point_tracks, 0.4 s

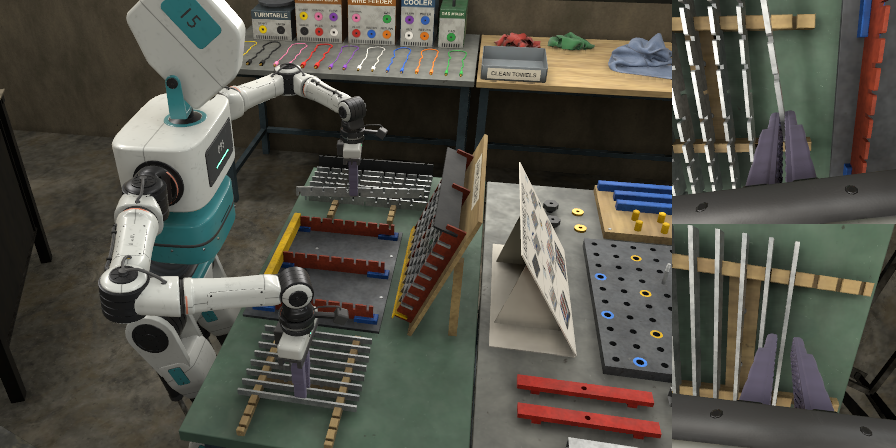R -69 334 1372, 2 84 54, -22 53 -82, 18. L 53 -100 1983, 3 84 54, -9 54 -83, 5. Base. Camera 1082, -2 -84 -54
0: (298.2, 342.4, 1.307)
1: (303.6, 379.1, 1.387)
2: (298.9, 392.5, 1.357)
10: (352.1, 153.1, 1.917)
11: (352.5, 191.4, 1.972)
12: (353.1, 187.3, 1.993)
base: (0.000, 0.000, 0.000)

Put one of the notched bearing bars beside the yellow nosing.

0: (298.1, 342.5, 1.307)
1: (303.6, 379.2, 1.387)
2: (298.8, 392.7, 1.357)
10: (339.6, 159.6, 1.861)
11: (341.5, 198.4, 1.918)
12: (339.9, 195.0, 1.934)
